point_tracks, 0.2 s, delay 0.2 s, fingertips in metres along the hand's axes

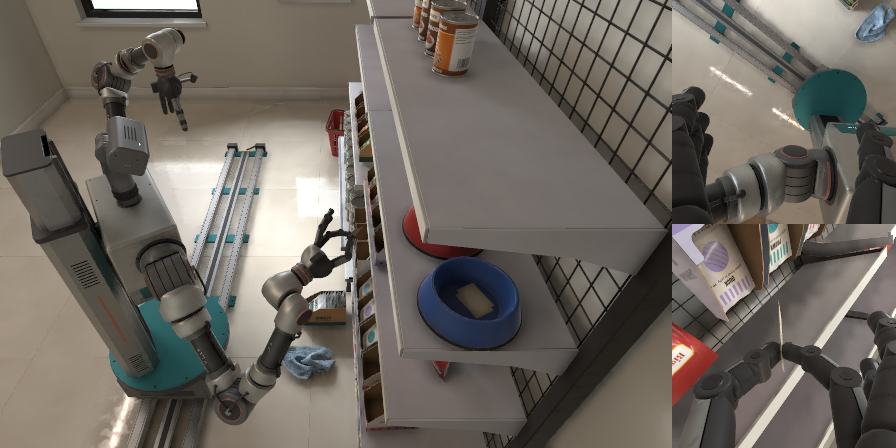R 32 35 1127, 74 -59 32, -66 -72 22, 0, tips 0 -10 144, 23 77 145, 0 4 145, -23 78 145. L -542 -366 1422, -1 74 67, 53 57 -63, 126, tips 0 76 145, 23 -74 147, 0 -74 147, -23 -74 147. Base. Camera 1633, 1 -74 -67
0: (313.2, 263.3, 1.089)
1: (349.2, 238.5, 1.125)
2: (344.3, 233.2, 1.129)
3 thumb: (0.000, -0.010, 0.144)
4 index: (0.023, 0.077, 0.145)
5 middle: (0.000, 0.004, 0.145)
6 ring: (-0.023, 0.078, 0.145)
10: (167.4, 82.2, 1.342)
11: (183.1, 125.1, 1.376)
12: (170.6, 107.8, 1.468)
13 thumb: (0.000, 0.076, 0.145)
14 index: (0.023, -0.074, 0.147)
15 middle: (0.000, -0.074, 0.147)
16 ring: (-0.023, -0.074, 0.147)
base: (0.000, 0.000, 0.000)

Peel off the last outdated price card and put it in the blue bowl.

0: (306.5, 263.3, 0.975)
1: (349.3, 243.4, 1.021)
2: (344.6, 237.2, 1.027)
3 thumb: (0.000, 0.001, 0.139)
4 index: (0.023, 0.078, 0.145)
5 middle: (0.000, -0.013, 0.135)
10: (167.4, 82.1, 1.342)
11: (183.1, 125.1, 1.376)
12: (170.6, 107.7, 1.468)
